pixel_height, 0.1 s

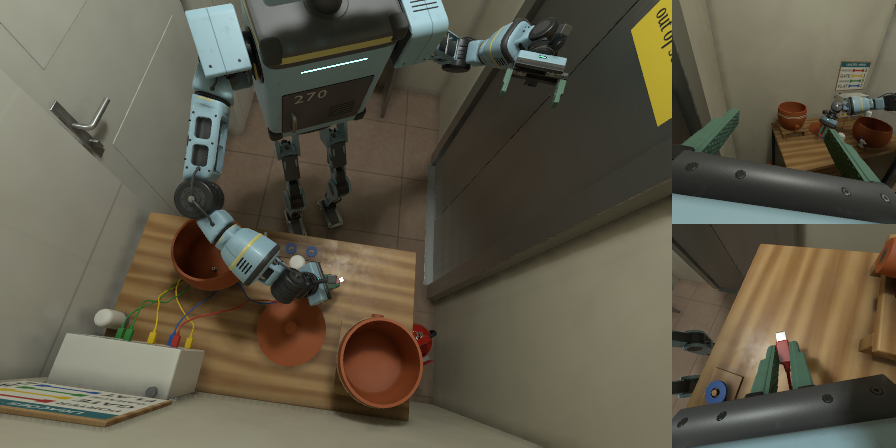R 71 1020 215, 61 76 22, 33 0 -94, 15. L 525 619 601, -40 7 -91, -89 19 41, 110. Base. Camera 1103, 7 93 37, 100 -7 0

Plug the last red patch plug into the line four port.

R328281124501516500485 L528095484500500500500 B500500500
